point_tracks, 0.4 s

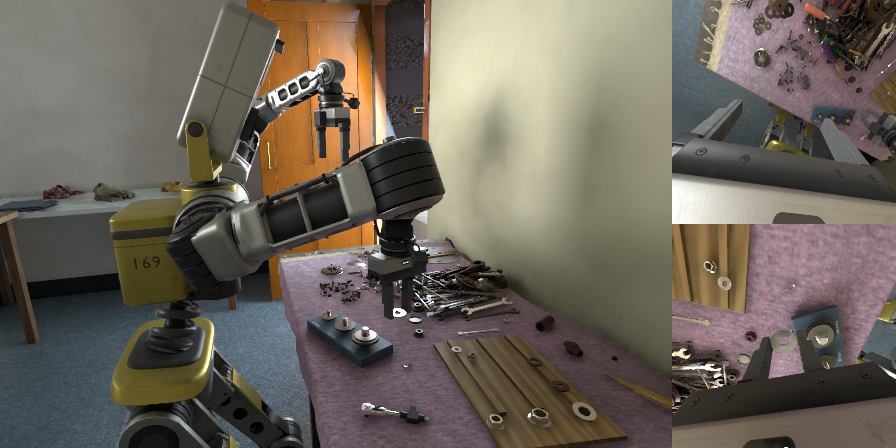R 124 171 829, 4 97 25, -85 17 -50, 34. L -8 -184 1100, 3 97 25, 50 20 -84, 110. Base. Camera 472, -4 -97 -25
0: (396.4, 251.5, 0.799)
1: (406.9, 304.7, 0.843)
2: (386.0, 312.0, 0.815)
10: (330.6, 107.3, 1.070)
11: (344.8, 155.6, 1.046)
12: (320.7, 152.6, 1.155)
base: (0.000, 0.000, 0.000)

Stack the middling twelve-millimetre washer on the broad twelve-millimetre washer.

0: (356.2, 249.9, 0.836)
1: (361.4, 303.1, 0.872)
2: (353.5, 305.6, 0.861)
